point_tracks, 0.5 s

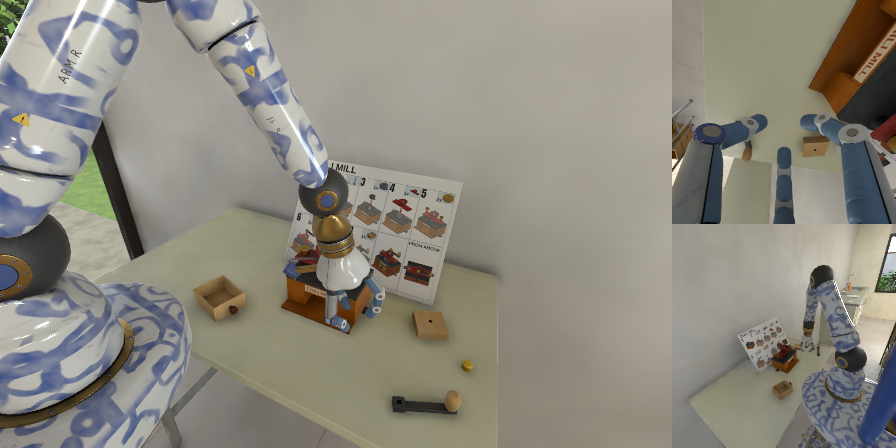R 32 167 569, 20 85 48, 55 -50 66, 44, tips 0 -30 146, 26 15 146, -26 15 146. Base. Camera 530, 3 -88 -47
0: (339.9, 261.3, 0.512)
1: (343.2, 324.3, 0.548)
2: (360.7, 300.5, 0.590)
3: (0.000, -0.030, 0.146)
4: (0.026, 0.015, 0.146)
5: (-0.026, 0.015, 0.146)
base: (0.000, 0.000, 0.000)

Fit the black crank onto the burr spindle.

0: (373.7, 312.3, 0.464)
1: (387.5, 379.3, 0.493)
2: (380.2, 346.4, 0.549)
